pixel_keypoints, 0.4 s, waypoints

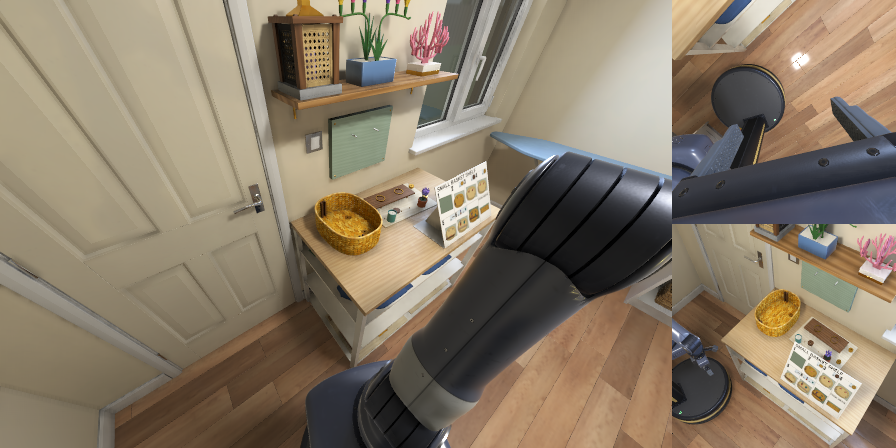R 432 157 594, 0 73 68, 97 -17 18, 110. Base. Head -14 43. Camera 810, 0 -73 -68

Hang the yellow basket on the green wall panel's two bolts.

R686543500640594500680579500 B520393556 E499500
